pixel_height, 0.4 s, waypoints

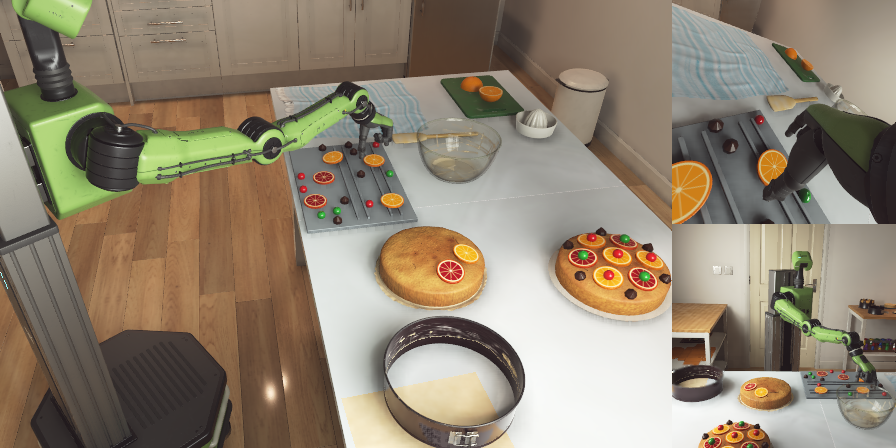R 107 850 1472, 1 100 1, 74 -1 67, 57, tips 15 -3 125, 16 96 125, 6 43 74, -10 40 66. Base. Camera 907, 0 61 80, 100 0 0

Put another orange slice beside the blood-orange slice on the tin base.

R373154037500500500492t500505500i500493500m500500500r500500500 B500500499
